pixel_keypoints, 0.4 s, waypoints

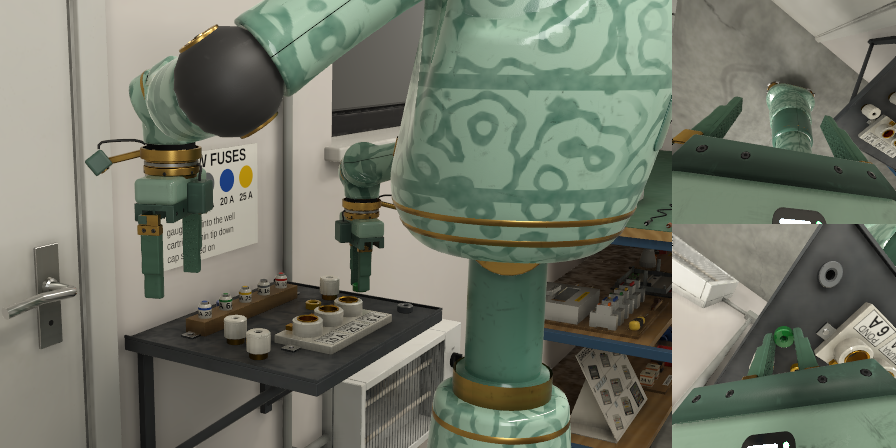R 44 104 1646, -1 98 21, 32 20 -93, 27. L -191 59 1073, -1 98 20, 20 -19 96, 110. Base. Camera 1369, 1 -98 -20

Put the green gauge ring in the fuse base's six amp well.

R516466454517563453514571456 L336424500358554500317595500
